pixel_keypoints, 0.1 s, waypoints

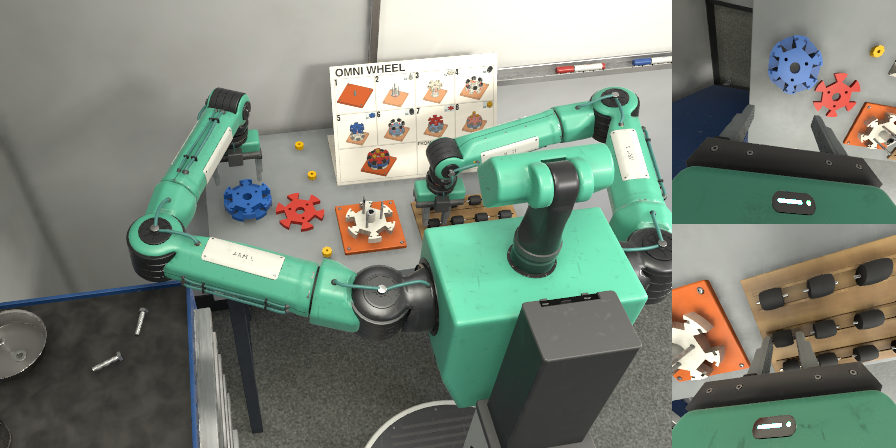R 237 -10 1752, -1 64 77, 100 -7 7, 35. L -224 -108 1670, -1 65 76, 99 -12 11, 85. Base. Camera 1362, 1 -65 -76

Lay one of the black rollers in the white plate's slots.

R602442500590492500604491499 L397371500425425500379432500 B499500500
